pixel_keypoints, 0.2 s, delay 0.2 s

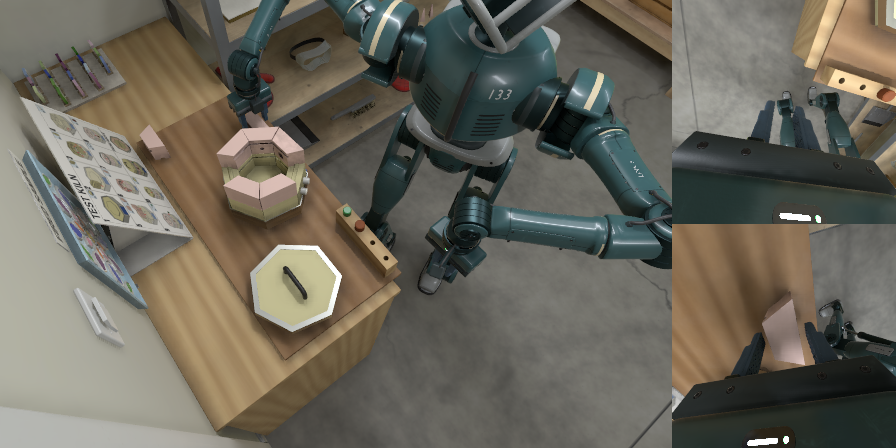R -235 -298 1280, -3 46 89, 79 -53 30, 56. L 231 87 949, -2 46 89, -64 -69 34, 27. Base. Camera 1872, 2 -46 -89

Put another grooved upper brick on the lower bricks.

R412304506 L620523500 B500500500
